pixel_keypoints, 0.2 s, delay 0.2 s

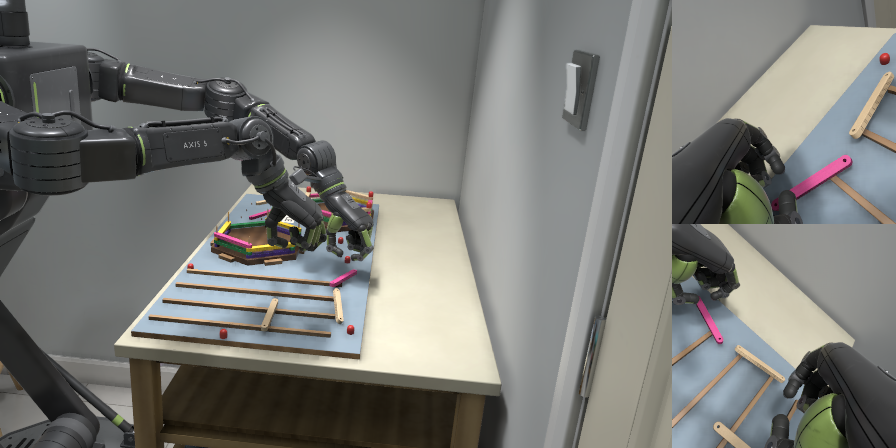R -76 48 1091, -19 89 40, 98 15 14, 9, tips 18 30 106, 18 64 108, 7 44 74, -10 40 66, -22 39 60. L 23 75 1288, -11 96 24, -88 -21 43, 8, tips 17 -30 107, 18 -64 108, 6 -44 74, -10 -40 66, -21 -39 60. Base. Camera 557, 5 -94 -34

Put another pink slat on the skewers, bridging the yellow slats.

R468447498447539498466542499t500500500i500500500m500500500r500500500l500500500 L515488495503570495515575495t500500500i500500500m501500500r500500500l499500499 B500500500
